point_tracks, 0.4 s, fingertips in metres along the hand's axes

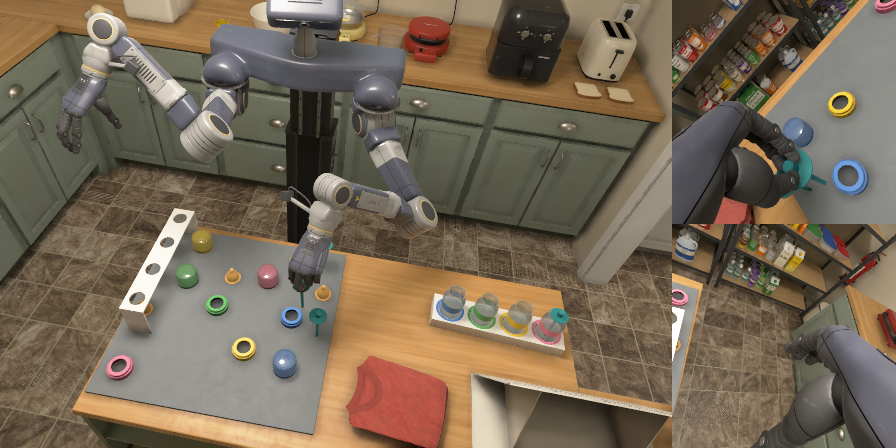R -559 -205 1109, -6 68 73, -57 58 -59, 96, tips 15 -12 123, 21 106 124, 4 106 125, -13 107 122, -28 104 102. L -82 135 1133, -7 68 73, 42 -64 64, 5, tips 14 -35 124, 24 -55 126, 6 -55 125, -10 -41 58, -21 -41 53. Base. Camera 1113, 7 -68 -73
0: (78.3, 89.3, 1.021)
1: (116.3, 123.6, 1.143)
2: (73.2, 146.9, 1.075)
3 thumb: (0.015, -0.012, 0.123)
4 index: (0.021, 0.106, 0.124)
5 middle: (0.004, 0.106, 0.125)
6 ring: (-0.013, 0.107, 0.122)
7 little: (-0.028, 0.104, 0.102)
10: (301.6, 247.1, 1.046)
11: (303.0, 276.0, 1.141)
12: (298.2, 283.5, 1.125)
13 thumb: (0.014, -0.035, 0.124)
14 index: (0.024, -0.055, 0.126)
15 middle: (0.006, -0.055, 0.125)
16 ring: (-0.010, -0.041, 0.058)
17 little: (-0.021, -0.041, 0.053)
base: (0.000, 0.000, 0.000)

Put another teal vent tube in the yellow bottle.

0: (78.4, 89.4, 1.022)
1: (116.3, 123.8, 1.143)
2: (73.2, 147.0, 1.075)
10: (355.5, 245.8, 1.040)
11: (351.8, 275.3, 1.134)
12: (349.2, 281.7, 1.121)
13 thumb: (0.016, -0.051, 0.119)
14 index: (0.021, -0.045, 0.122)
15 middle: (0.006, -0.049, 0.122)
16 ring: (-0.010, -0.041, 0.057)
17 little: (-0.021, -0.042, 0.051)
